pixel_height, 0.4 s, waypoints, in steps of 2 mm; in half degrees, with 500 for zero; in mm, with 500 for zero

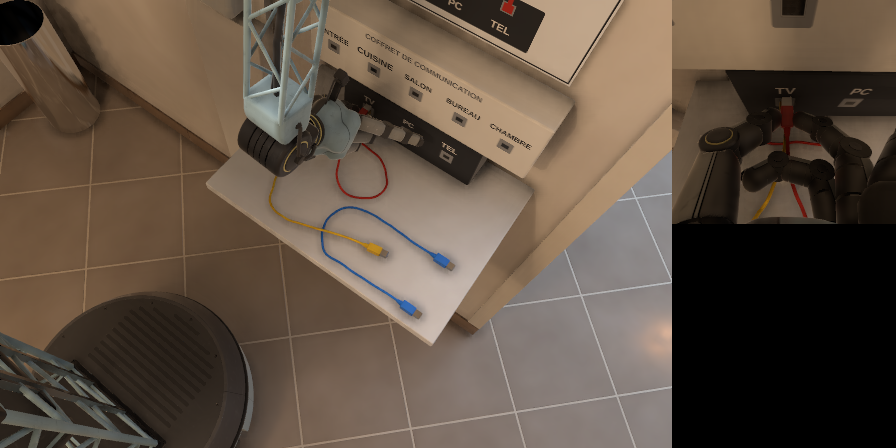R 56 831 618, 48 61 63, 78 2 -62, 10, tips 0 -14 177, 30 129 153, 0 19 176, -30 -25 120. Camera 1780, 2 91 42, 100 -2 0

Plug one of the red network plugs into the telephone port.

R377129485499500501490t500509496i500500500m500492498r500500501
